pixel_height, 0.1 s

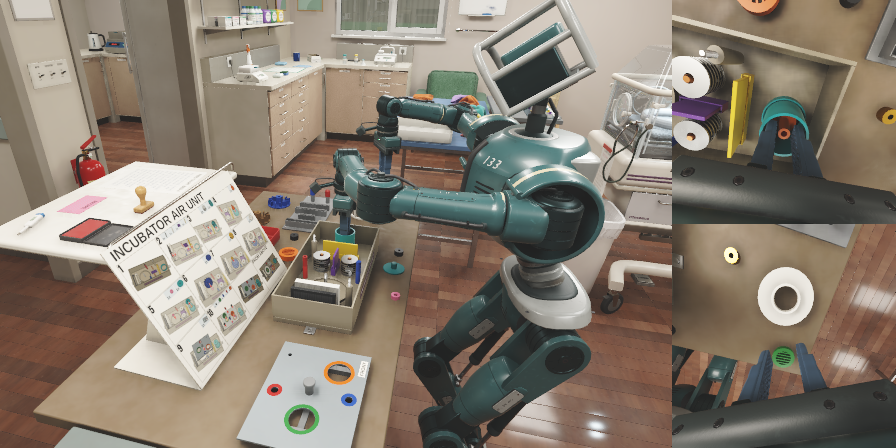R 167 474 1330, 0 100 -1, -26 1 97, 31. L 35 560 1062, 0 100 0, 24 0 97, 19. Base. Camera 630, 1 45 89, 100 -2 0

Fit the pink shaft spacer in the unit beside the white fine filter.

R384170156 L348225097500500500500 B500500500
